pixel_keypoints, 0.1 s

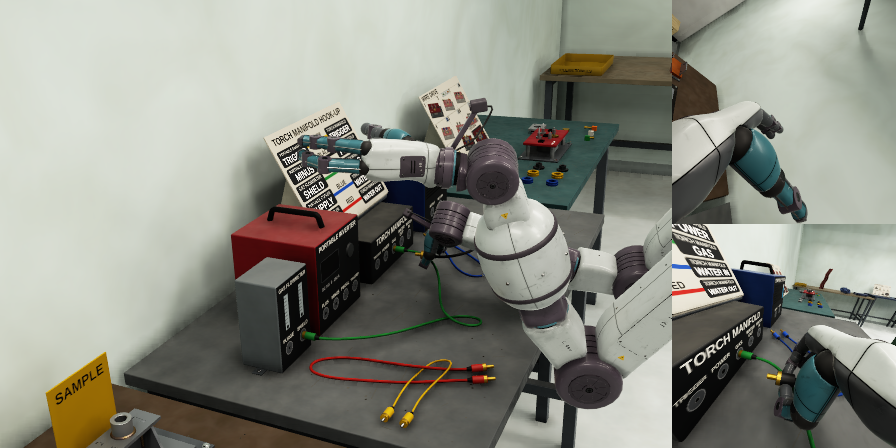R 238 92 2044, -26 72 64, 47 -48 74, 6, tips 23 37 133, 27 72 136, 8 56 78. L 6 -140 1288, -71 -31 63, 70 -27 66, 119, tips 21 14 152, 30 -130 154, 6 -130 154. Base. Camera 881, -4 -93 -36

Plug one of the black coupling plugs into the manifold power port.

R596507505580558507582553504t503516493i504482490m500500500 L558400500531359500472384500t500500500i500500500m500500500 B500500500
